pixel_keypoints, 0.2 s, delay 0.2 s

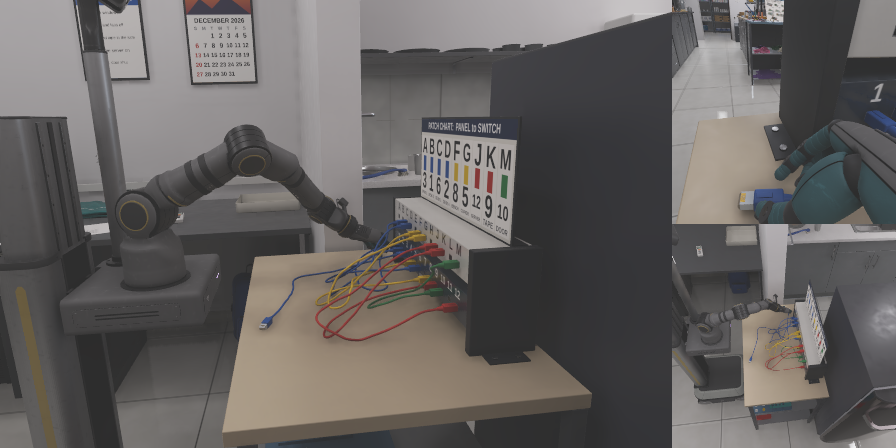R 124 72 1283, 35 59 72, 86 9 -50, 13, tips 12 21 104, 13 58 105, 5 36 62. Base. Camera 394, -3 -97 -23

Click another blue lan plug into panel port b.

R530505505539540503546542506t499500500i500500500m500499500 B500500500
